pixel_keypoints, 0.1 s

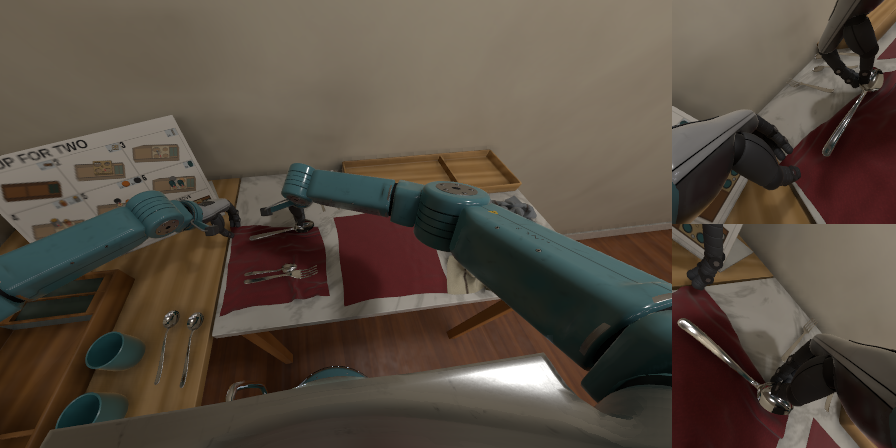R -107 -11 668, 4 71 71, -27 -67 69, 0, tips 14 39 124, 23 49 125, 4 52 125. L -291 13 632, 10 59 80, -8 81 -59, 21, tips 15 -29 125, 21 -65 126, 4 -65 125. Base. Camera 1402, 0 -61 -79

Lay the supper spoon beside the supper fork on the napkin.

R456451481464504482463497483t503516494i497489495m500496498 L373463500393517496400495504t500500500i500500500m500501500 B500500500
